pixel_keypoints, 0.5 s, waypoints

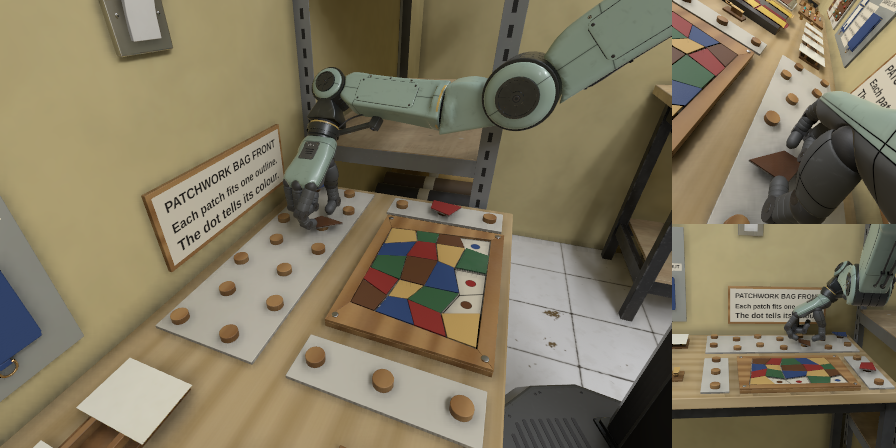R -31 -6 725, 9 88 47, -52 45 -73, 25, tips 22 25 129, 22 87 130, 8 52 90, -14 48 80. Base. Camera 384, -4 -85 -53

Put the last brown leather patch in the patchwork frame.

R477414504489491501479504507t500502500i500498500m500500501r500500500 B500500500
